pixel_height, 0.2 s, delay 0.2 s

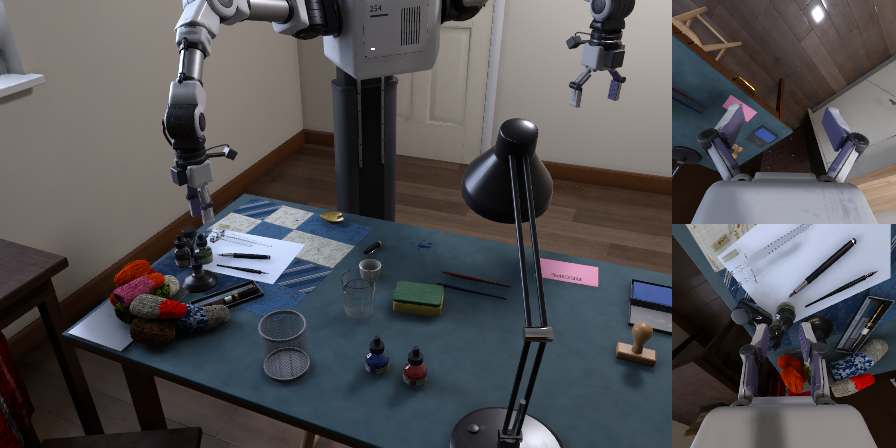R -328 615 1144, 0 100 2, 67 1 -74, 40. L 575 441 1289, 0 100 0, 94 0 34, 96. Camera 734, -2 50 87, 100 4 0

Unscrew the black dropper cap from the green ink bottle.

R197221105499515501500 L593102294500500500500
